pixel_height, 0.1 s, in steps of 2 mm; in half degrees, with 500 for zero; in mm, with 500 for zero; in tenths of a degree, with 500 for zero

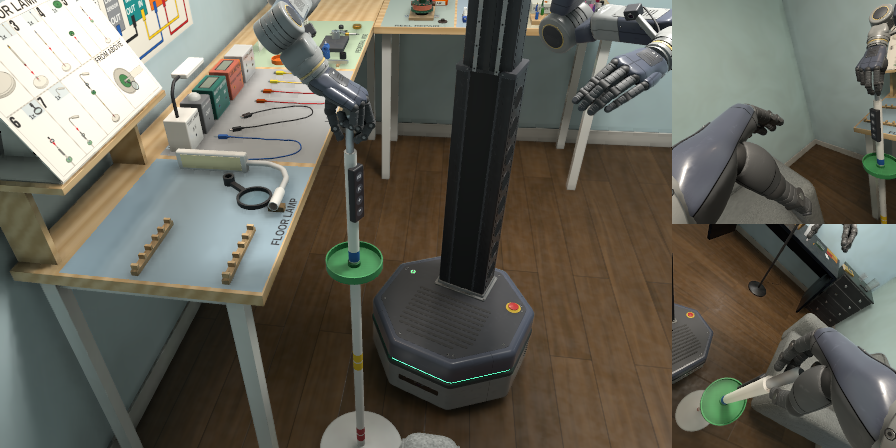R 1 511 969, 0 100 0, 99 0 -17, 20, tips 15 29 125, 23 64 125, 6 64 125, -10 40 66, -21 39 59. L 432 455 935, -63 77 -7, 54 50 68, 96, tips 15 12 123, 21 -106 124, 4 -106 125, -13 -107 122, -28 -104 102. Base. Camera 1604, -3 60 80, 100 5 0

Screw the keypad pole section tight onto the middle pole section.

R349133547500449499501t500500500i500500500m500500500r500500500l500500500 L587104575 B500500500
